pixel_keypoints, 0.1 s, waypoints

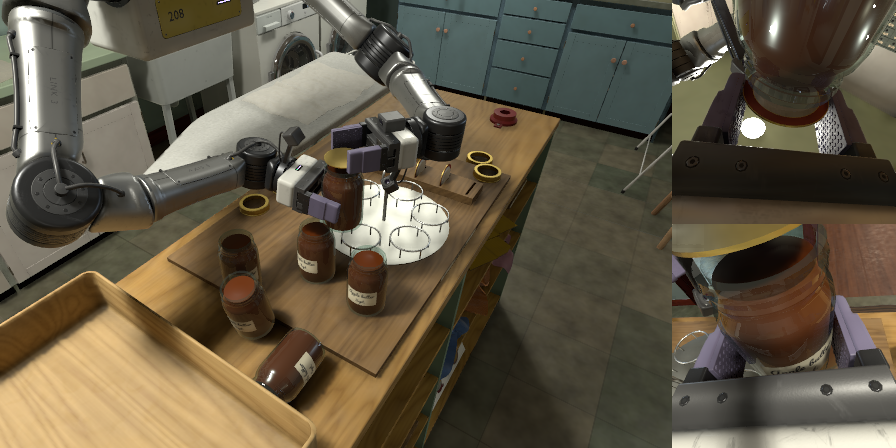R 10 -44 792, 90 38 -22, -41 57 -71, 72. L 17 -117 735, -94 21 -28, 34 59 -73, 62. Base. Camera 658, 0 -78 -62

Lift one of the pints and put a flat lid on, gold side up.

R444424499514442494496480504 L576375504517410511502378500 B500500500
